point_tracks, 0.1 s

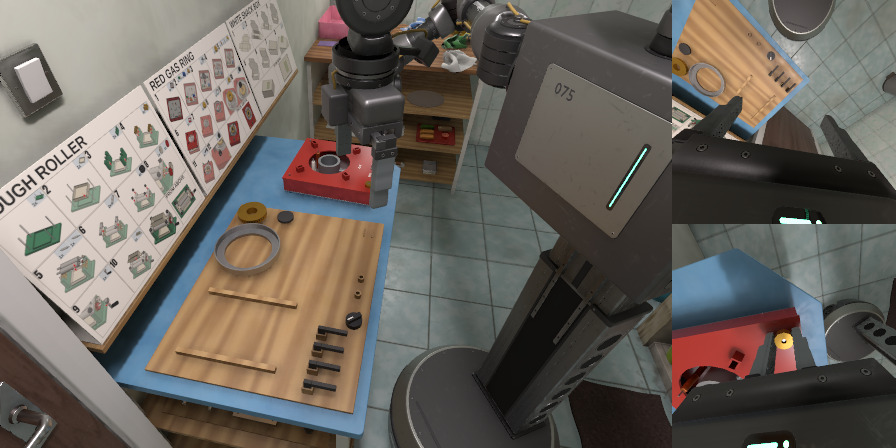R 151 -251 1289, 0 73 69, 97 16 -17, 23. L 31 -70 502, 0 73 68, 33 65 -69, 110. Base. Camera 779, 0 -73 -69
0: (383.6, 114.1, 1.206)
1: (374.1, 146.5, 1.292)
2: (387.0, 148.2, 1.285)
10: (363.3, 77.3, 0.420)
11: (379.4, 199.1, 0.457)
12: (341.5, 143.4, 0.547)
base: (0.000, 0.000, 0.000)

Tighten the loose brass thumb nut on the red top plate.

0: (383.7, 114.0, 1.205)
1: (378.2, 146.2, 1.292)
2: (383.1, 148.4, 1.283)
10: (364.0, 76.9, 0.418)
11: (379.9, 199.1, 0.456)
12: (341.8, 143.2, 0.545)
